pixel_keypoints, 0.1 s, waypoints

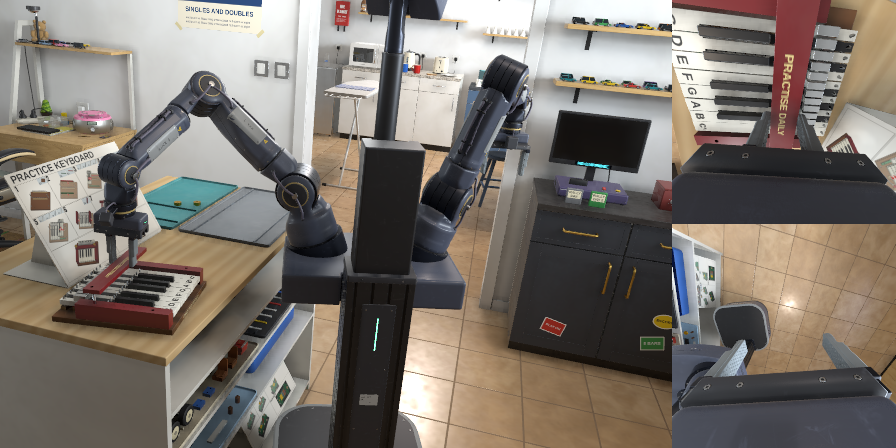R 514 -166 1776, -8 93 35, 100 5 8, 110. L -506 84 1360, -12 90 41, -99 -15 4, 37. Base. Camera 1544, 8 -93 -35

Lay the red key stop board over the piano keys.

R671362500 L287484501278550501298554501 B499500500
